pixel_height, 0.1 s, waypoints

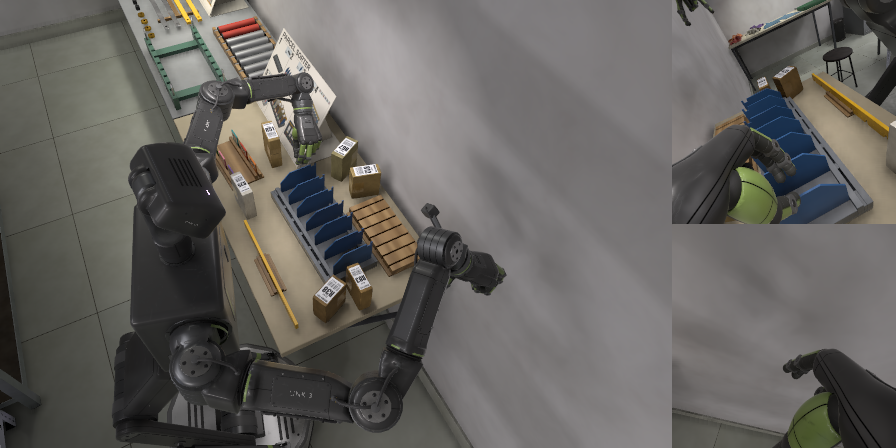R 297 950 541, 0 100 0, 98 0 21, 96, tips 15 -12 123, 23 106 124, 6 106 125, -10 40 66, -21 39 60. L -101 1163 1111, -21 96 -21, -44 10 89, 16, tips 15 -31 124, 24 -62 126, 7 -62 125, -10 -41 66, -21 -39 59. Base. Camera 1326, 1 81 59, 100 -1 0

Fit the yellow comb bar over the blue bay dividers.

R467283374500500500500t500500500i500500500m500500500r500499500l501500500 L298157162500500500500t500500500i500499500m500500500r500501500l500500500 B491502524
